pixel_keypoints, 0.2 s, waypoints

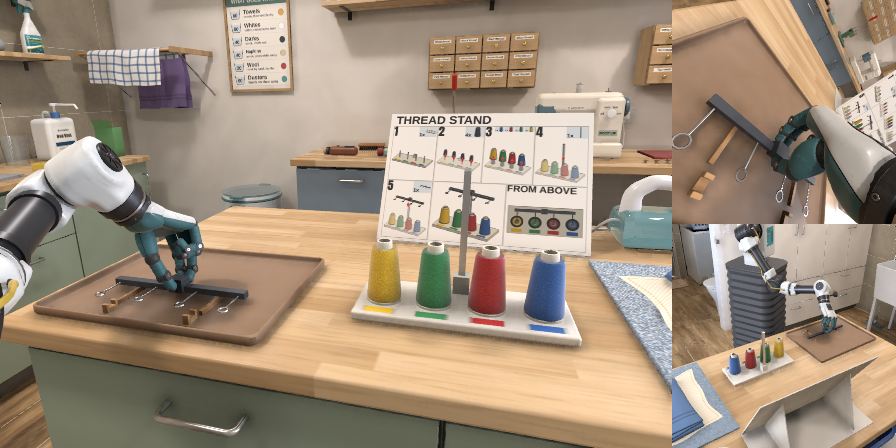R -257 88 727, 27 94 20, 29 -27 92, 20, tips 15 29 125, 24 64 125, 7 63 126, -10 40 66, -21 39 60. Base. Camera 317, -2 -96 -28

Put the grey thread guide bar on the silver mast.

R317475500336585503348573497t500501499i500499500m500499499r500500500l500500500 B500500500
